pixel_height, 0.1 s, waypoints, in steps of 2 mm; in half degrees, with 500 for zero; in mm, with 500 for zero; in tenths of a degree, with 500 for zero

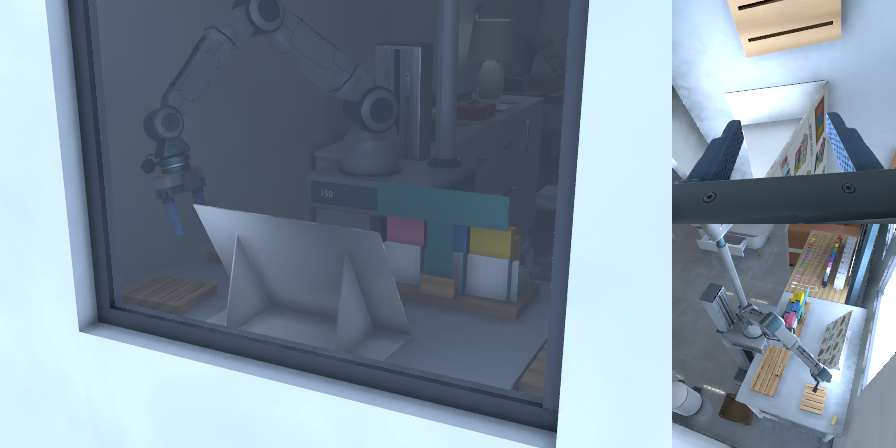R -318 536 1777, 23 96 -14, 53 0 85, 72. Base. Camera 1507, 0 29 96, 100 1 0

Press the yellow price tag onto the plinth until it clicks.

R163233477500555501500 B500500500
